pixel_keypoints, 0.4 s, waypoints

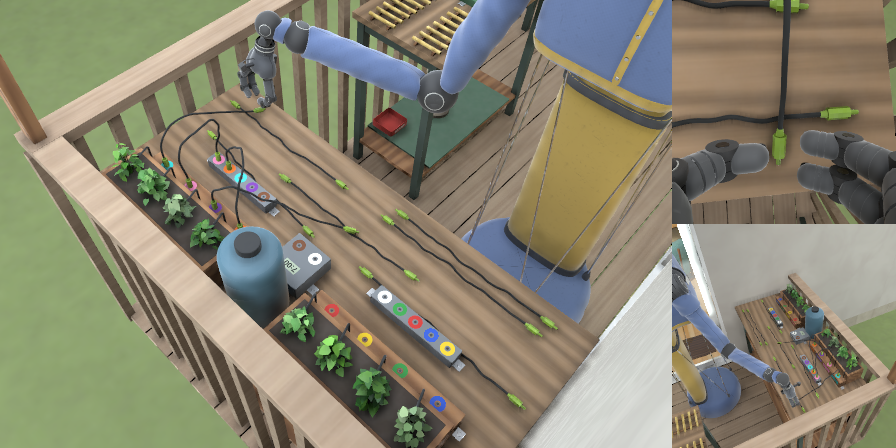R -253 -396 1899, -23 66 72, -61 -67 42, 24, tips 0 -24 159, 15 22 160, -15 22 160. Base. Camera 2195, 0 -58 -81

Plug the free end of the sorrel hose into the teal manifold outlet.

R423287522424341519414327521t500500500i500500500m500500500 B500500500
